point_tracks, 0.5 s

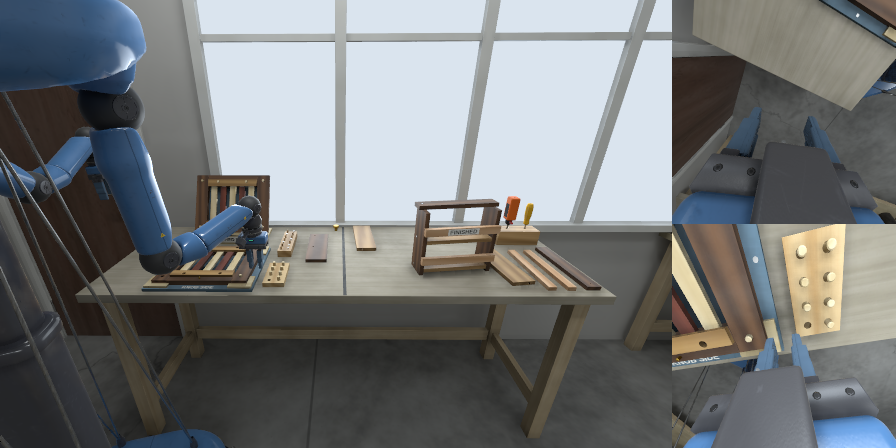R -293 147 1119, 0 92 39, 100 0 0, 23. L -924 -122 1234, 0 90 44, 23 42 -88, 63. Base. Camera 648, 0 -92 -38
0: (251.8, 233.4, 1.073)
1: (249.2, 263.1, 1.119)
2: (261.0, 263.2, 1.119)
10: (96.6, 163.5, 1.182)
11: (102.3, 196.3, 1.198)
12: (110.9, 189.4, 1.270)
base: (0.000, 0.000, 0.000)

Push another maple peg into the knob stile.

0: (274.1, 235.2, 1.074)
1: (270.7, 264.8, 1.120)
2: (282.6, 264.8, 1.120)
10: (96.8, 163.5, 1.182)
11: (102.5, 196.2, 1.198)
12: (111.1, 189.4, 1.271)
